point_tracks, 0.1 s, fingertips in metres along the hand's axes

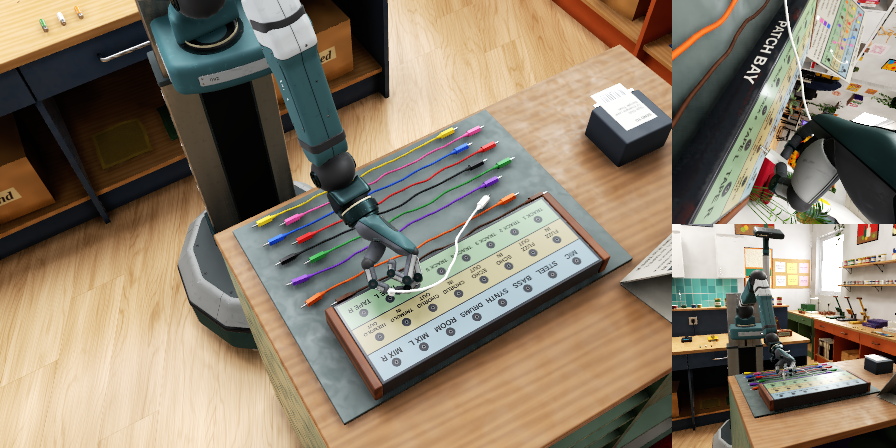R 94 122 1184, -7 99 -7, 99 6 -14, 1, tips 18 35 106, 19 58 108, 7 45 64. Base. Camera 1147, -7 -58 -81
0: (395.4, 224.4, 1.192)
1: (384.4, 294.6, 1.185)
2: (396.8, 295.5, 1.183)
3 thumb: (0.018, 0.035, 0.106)
4 index: (0.019, 0.058, 0.108)
5 middle: (0.007, 0.045, 0.064)
base: (0.000, 0.000, 0.000)

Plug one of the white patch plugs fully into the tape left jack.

0: (395.2, 224.4, 1.192)
1: (384.5, 294.6, 1.186)
2: (396.7, 295.5, 1.183)
3 thumb: (0.019, 0.045, 0.101)
4 index: (0.021, 0.048, 0.102)
